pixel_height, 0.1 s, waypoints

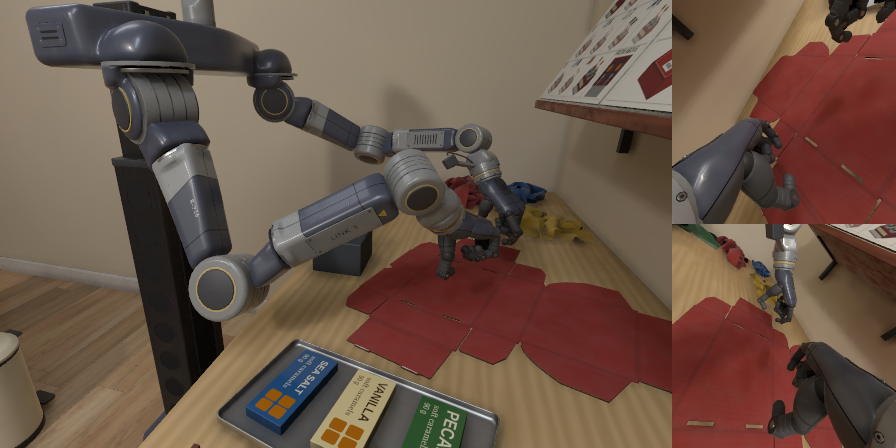R 220 294 583, 17 98 12, 80 -21 56, 30, tips 16 16 107, 16 78 108, 6 44 74, -10 40 66, -22 39 60. L 354 324 779, -5 100 4, -53 -6 85, 26, tips 16 -19 108, 16 -75 110, 6 -44 73, -10 -40 65, -21 -39 59. Base. Camera 378, 0 34 94, 100 1 0

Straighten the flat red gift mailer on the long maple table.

R456268072500508500499t500500500i500500500m500500501r500500500l500500500 L499241047502488501496t500494499i500506497m500501499r500500498l501500499 B501500500
